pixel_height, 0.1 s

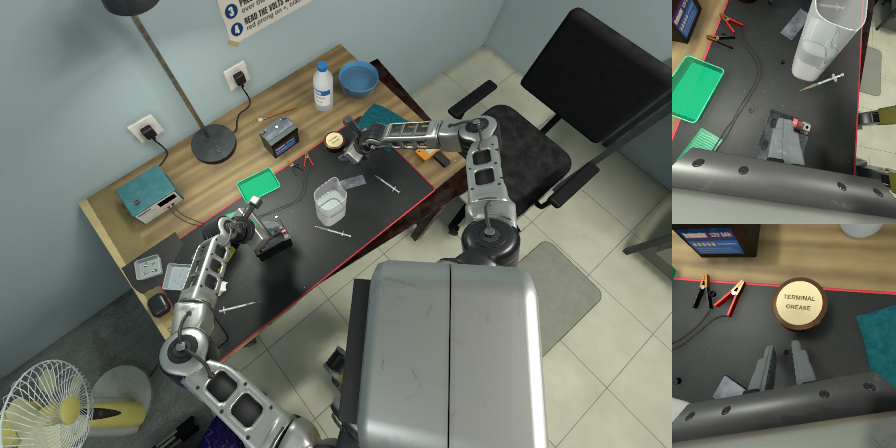R 31 982 613, -42 87 26, 52 0 85, 23. L -179 902 321, 44 82 36, 63 0 -78, 0. Base. Camera 1019, 0 94 34, 100 0 0

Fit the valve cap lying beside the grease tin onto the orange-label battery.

R343155025500500500497 L273226117500500500500 B500500500
